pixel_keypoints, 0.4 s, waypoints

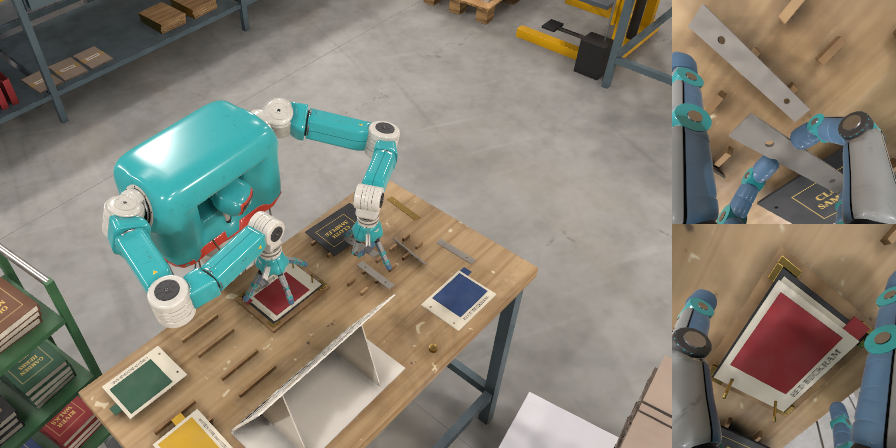R -161 161 1823, 5 71 71, -59 -55 59, 126, tips 0 -73 123, 93 0 112, 0 72 123, -96 0 108. L 88 78 1936, 1 69 73, -72 51 -47, 18, tips 0 16 111, 85 0 117, 0 -15 111, -85 0 117. Base. Camera 1494, -4 -71 -71

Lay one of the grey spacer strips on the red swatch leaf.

R404603444411681443409615451t500500500i503500497m500499500r500500501 L485502478479544484484538480t500497498i501500500m500505497r499500500
